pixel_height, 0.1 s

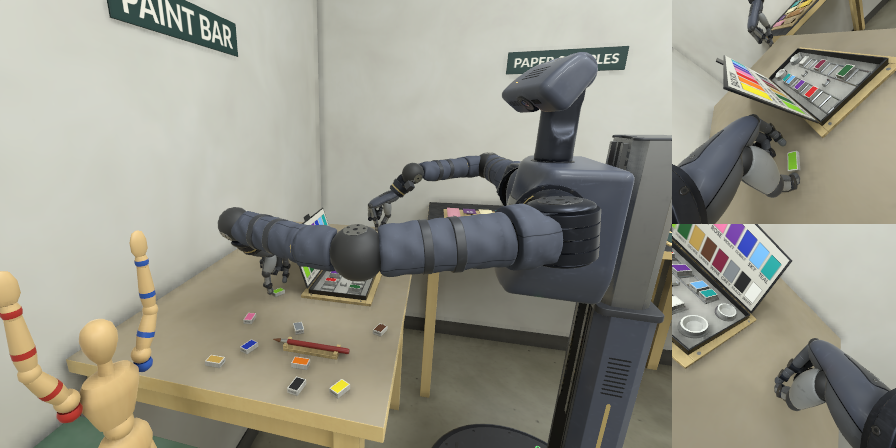R 145 367 1201, -5 100 0, -99 -5 9, 0, tips 14 38 123, 19 49 125, 6 44 68, -10 41 61, -21 40 55. L -154 402 829, 3 100 5, -45 6 -89, 30, tips 15 -16 124, 15 -78 126, 6 -44 74, -10 -40 66, -21 -39 59. Camera 433, 0 28 96, 100 1 0

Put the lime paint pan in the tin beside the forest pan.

R377226067t501503499i499502500m500500500r500500500l500500500 L276284027500500500494t500495500i500506500m500500500r500500500l501501499
